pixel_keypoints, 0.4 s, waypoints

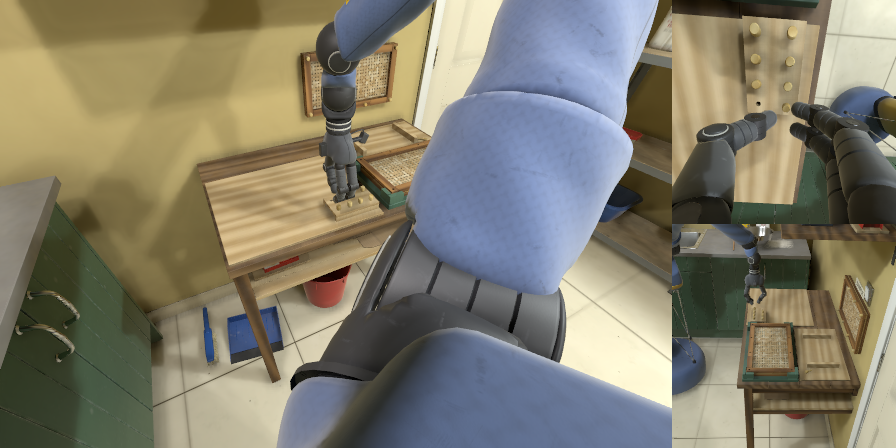R 6 -91 823, 0 74 67, 45 60 -66, 17, tips 0 -21 176, 15 19 178, -15 19 178. Base. Head -63 42. Camera 583, 0 -74 -67

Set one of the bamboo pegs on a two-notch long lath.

R499401508495451510502465504t500500500i500500500m500500500 B500500500
